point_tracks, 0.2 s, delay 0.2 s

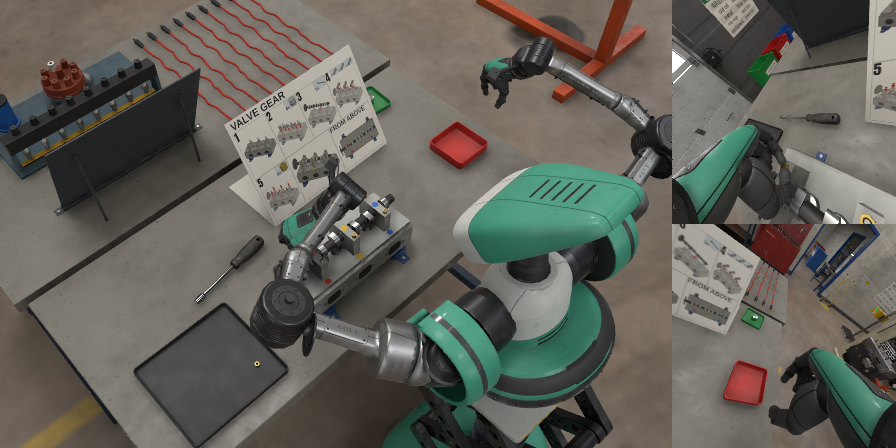R 385 -313 1678, 2 61 79, -43 -71 56, 22, tips 15 21 124, 16 72 125, 6 44 74, -10 40 66, -21 39 60. L -77 50 1535, 3 60 80, 99 -12 5, 0, tips 18 -35 106, 19 -56 108, 7 -45 63, -10 -42 56, -22 -42 51. Base. Camera 1404, -2 -61 -80
0: (499.3, 57.1, 1.583)
1: (496.0, 101.3, 1.667)
2: (486.4, 90.9, 1.690)
3: (0.015, 0.021, 0.124)
4: (0.016, 0.072, 0.125)
5: (0.006, 0.044, 0.074)
6: (-0.010, 0.040, 0.066)
7: (-0.021, 0.039, 0.060)
10: (296.8, 212.8, 1.439)
11: (305.1, 244.8, 1.536)
12: (296.2, 245.8, 1.535)
13: (0.018, -0.035, 0.106)
14: (0.019, -0.056, 0.108)
15: (0.007, -0.045, 0.063)
16: (-0.010, -0.042, 0.056)
17: (-0.022, -0.042, 0.051)
base: (0.000, 0.000, 0.000)

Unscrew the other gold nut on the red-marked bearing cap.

0: (499.3, 57.0, 1.583)
1: (496.0, 101.3, 1.667)
2: (486.4, 90.9, 1.690)
4: (0.016, 0.073, 0.125)
10: (299.1, 212.4, 1.441)
11: (304.5, 242.2, 1.542)
12: (299.8, 248.6, 1.531)
13: (0.018, -0.036, 0.106)
14: (0.019, -0.055, 0.107)
16: (-0.011, -0.042, 0.057)
